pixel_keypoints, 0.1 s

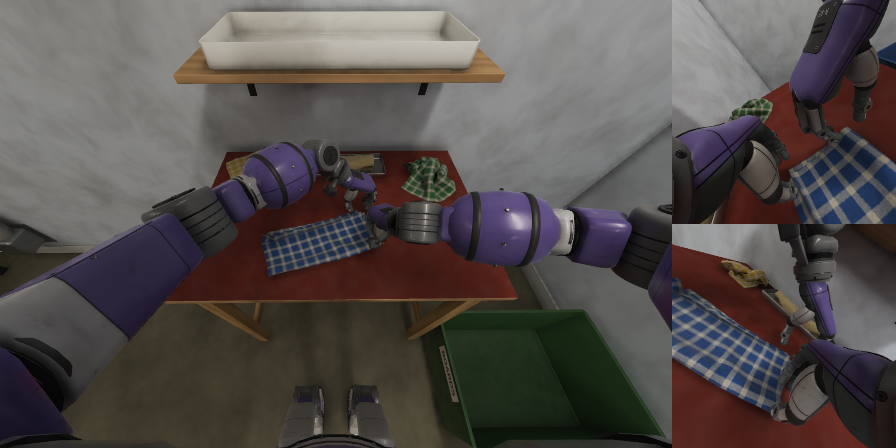R 105 32 609, 0 58 81, -26 -78 56, 29, tips 15 25 125, 21 69 125, 4 69 126, -13 69 121. L 69 -52 669, 0 58 81, -97 21 -15, 33, tips 15 -22 124, 21 -71 126, 4 -71 125, -13 -71 122. Base. Head 0 54. Camera 568, 0 -58 -81

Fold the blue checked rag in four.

R544476515541531508533506515t500497500i500503501m500503500r500503500 L525429517515475516528471514t501495500i500504500m500505500r500505500 B500500500 E500500
